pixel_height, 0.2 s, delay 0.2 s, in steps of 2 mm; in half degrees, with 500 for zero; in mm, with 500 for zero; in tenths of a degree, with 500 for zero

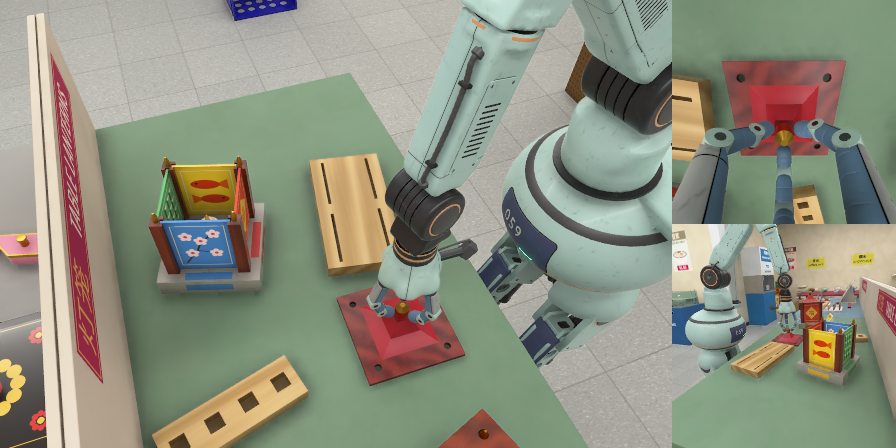R 109 763 445, -1 100 0, -21 -1 -98, 27, tips 0 -22 146, 19 11 146, -19 11 146. Base. Camera 1630, 0 78 62, 100 -1 0

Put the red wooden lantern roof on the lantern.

R401308428500500500490t500505499i494496498m506497498 B500500500
